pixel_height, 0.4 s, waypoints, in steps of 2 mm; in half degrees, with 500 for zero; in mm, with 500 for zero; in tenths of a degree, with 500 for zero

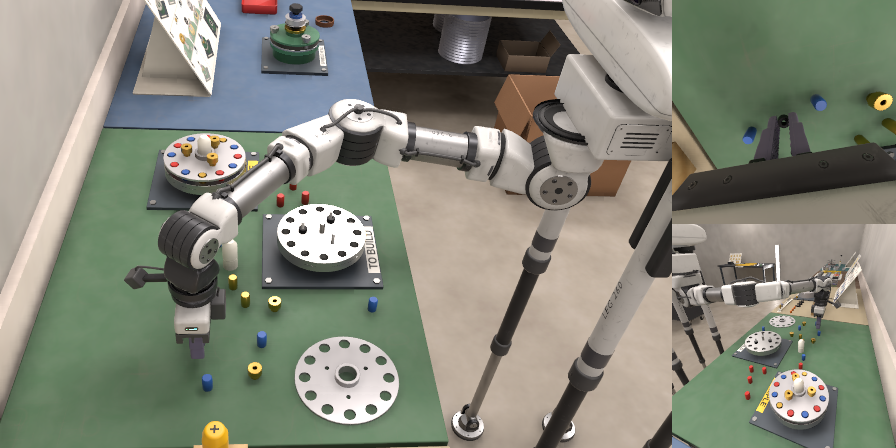R -149 836 659, 0 100 0, -9 0 100, 15. Base. Camera 1729, 5 65 76, 100 -8 0

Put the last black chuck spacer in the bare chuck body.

R270275469500500500485 B500500500
